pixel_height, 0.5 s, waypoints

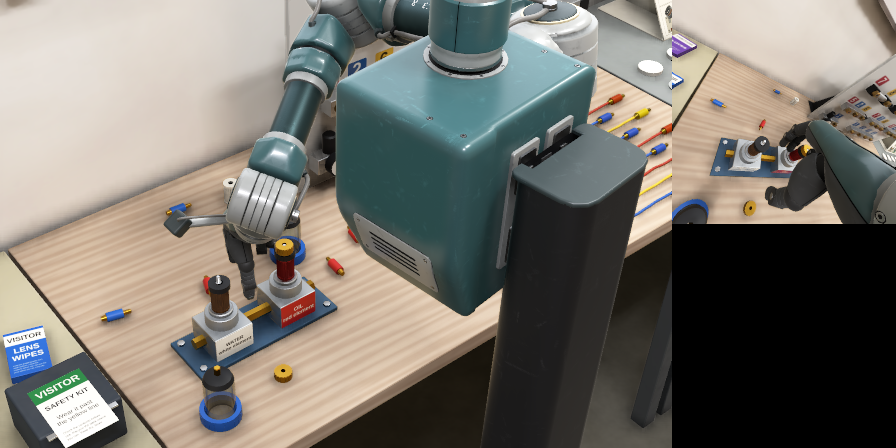R -121 963 1082, 1 100 0, -24 0 97, 61, tips 15 8 124, 24 84 125, 7 85 125, -10 40 66, -22 39 59. Base. Camera 1136, 0 63 78, 100 -1 0

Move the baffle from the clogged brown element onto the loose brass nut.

R216259169500499500501t500500500i500500500m500499500r500500499l500500500 B500500500
